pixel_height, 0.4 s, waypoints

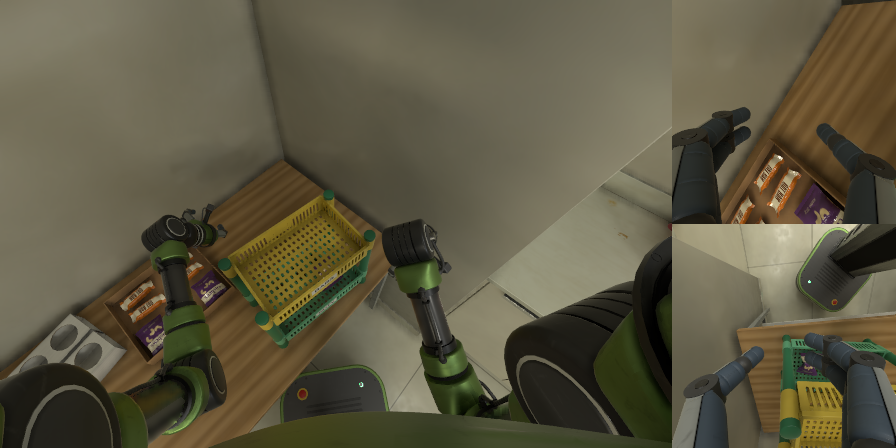R 175 703 294, 0 100 0, -67 0 -74, 44, tips 0 -31 146, 12 30 146, -12 30 147. L -404 811 483, -29 66 70, 84 53 -15, 73, tips 0 45 146, 12 -45 147, -12 -45 147. Base. Camera 1021, 0 86 51, 100 0 0

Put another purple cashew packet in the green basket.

R405264318500500500501t500499500i500500500m500500500 L199257154487419451501t500499500i500500500m500500500 B500500500
